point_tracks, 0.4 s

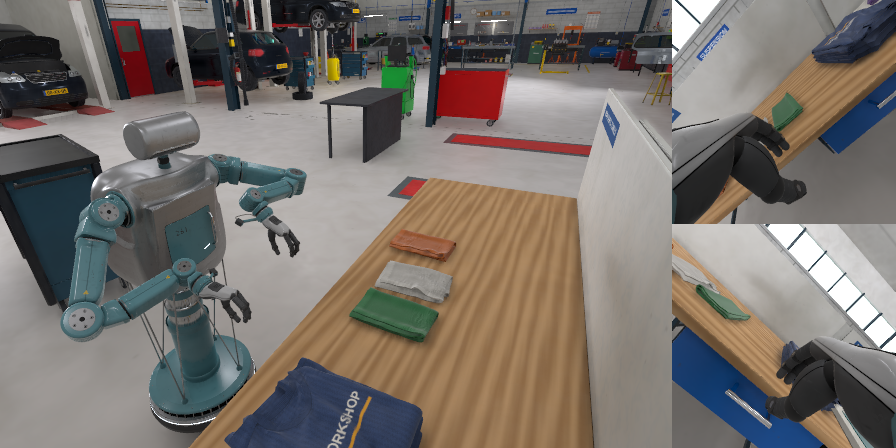R -284 282 1130, 46 87 18, 75 -28 -60, 30, tips 16 25 124, 21 70 125, 4 71 125. L -182 101 1339, 18 91 37, -87 -3 49, 50, tips 15 -14 124, 21 -79 126, 4 -79 126. Base. Camera 1623, -3 -89 -45
0: (220.0, 283.1, 1.108)
1: (235.7, 317.7, 1.145)
2: (245.8, 315.6, 1.115)
3: (0.016, 0.025, 0.124)
4: (0.021, 0.070, 0.125)
5: (0.004, 0.071, 0.125)
10: (276.0, 220.5, 1.294)
11: (276.2, 250.7, 1.356)
12: (292.0, 252.0, 1.321)
13: (0.015, -0.014, 0.124)
14: (0.021, -0.079, 0.126)
15: (0.004, -0.079, 0.126)
base: (0.000, 0.000, 0.000)

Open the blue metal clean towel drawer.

0: (219.3, 303.7, 1.130)
1: (241.5, 336.7, 1.148)
2: (249.3, 331.2, 1.115)
3: (0.015, 0.023, 0.124)
4: (0.021, 0.071, 0.125)
5: (0.004, 0.070, 0.125)
10: (276.0, 220.5, 1.295)
11: (276.2, 250.7, 1.356)
12: (292.0, 252.0, 1.322)
